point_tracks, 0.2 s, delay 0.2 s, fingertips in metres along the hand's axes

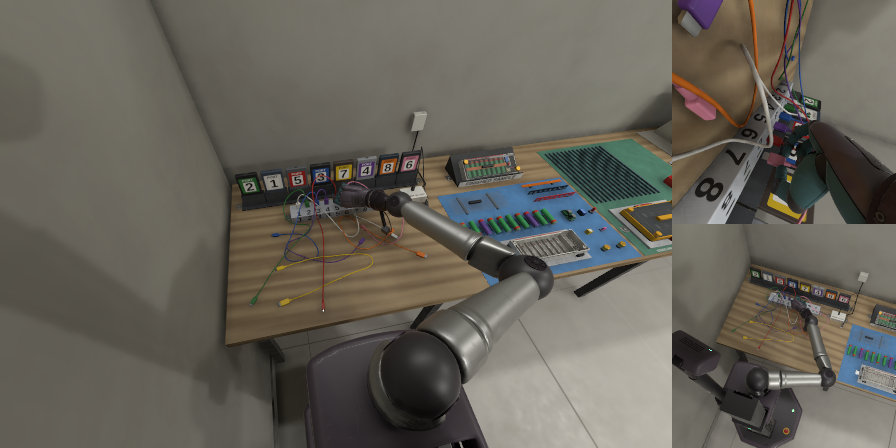R 30 -112 959, -23 -44 87, -97 20 -15, 4, tips 19 33 106, 21 59 108, 7 45 62, -10 43 56, -22 42 50. Base. Camera 762, 0 -61 -79
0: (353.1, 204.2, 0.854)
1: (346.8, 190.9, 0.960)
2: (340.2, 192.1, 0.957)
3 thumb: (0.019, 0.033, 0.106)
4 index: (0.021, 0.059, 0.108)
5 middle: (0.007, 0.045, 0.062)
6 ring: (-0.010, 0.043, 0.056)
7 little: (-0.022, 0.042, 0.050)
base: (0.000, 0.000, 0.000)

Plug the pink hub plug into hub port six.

0: (355.4, 206.7, 0.863)
1: (346.6, 193.0, 0.967)
2: (341.3, 193.7, 0.962)
3 thumb: (0.020, 0.042, 0.102)
4 index: (0.021, 0.048, 0.102)
5 middle: (0.007, 0.045, 0.063)
